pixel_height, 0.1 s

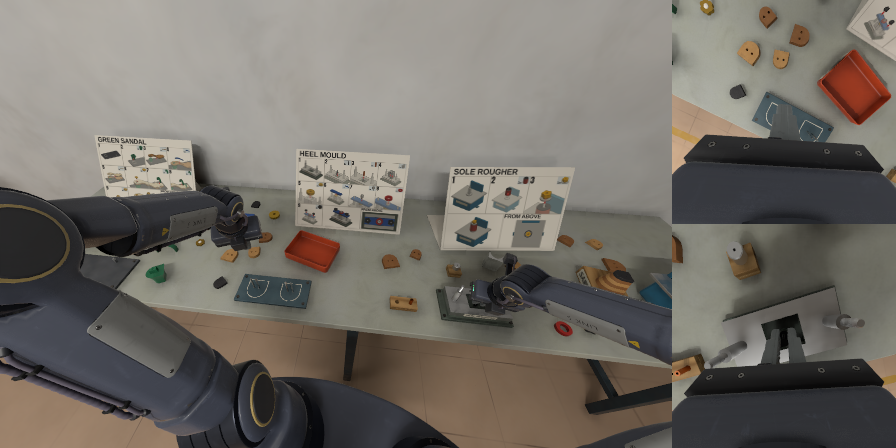R 416 655 338, 10 94 33, 95 1 -32, 11. L -255 530 445, -10 94 33, 96 0 28, 0. Base. Camera 710, 0 71 71, 100 0 0

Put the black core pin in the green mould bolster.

R478301050500500500490 L246244180500500500501 B500500500
